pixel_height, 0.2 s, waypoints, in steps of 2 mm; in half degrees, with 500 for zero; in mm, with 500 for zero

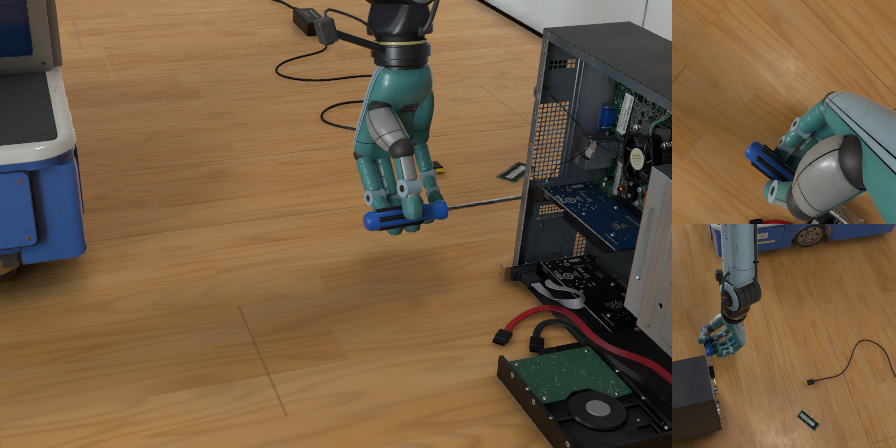R 89 478 921, 28 65 -70, -28 76 59, 18, tips 19 38 148, 25 75 149, 5 73 150, -15 70 144, -33 71 130. Camera 573, 1 47 88, 100 -3 0

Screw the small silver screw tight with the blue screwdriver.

R405211048500500500485t499514496i500493498m500496499r500499499l500500500
